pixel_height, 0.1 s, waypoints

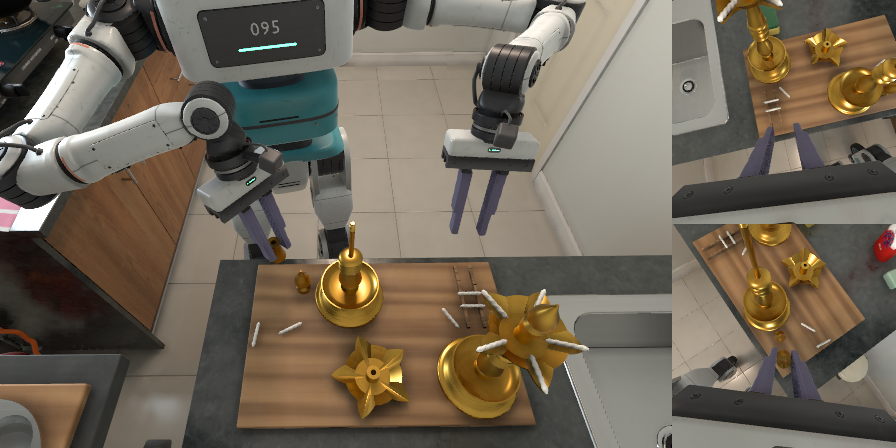R -109 543 350, 23 95 -21, -67 0 -74, 24. L 230 525 381, -2 94 -34, -100 0 8, 36. Base. Camera 675, -1 81 59, 100 1 0

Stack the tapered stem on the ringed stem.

R293221216500501500476 L467225150 B500500500
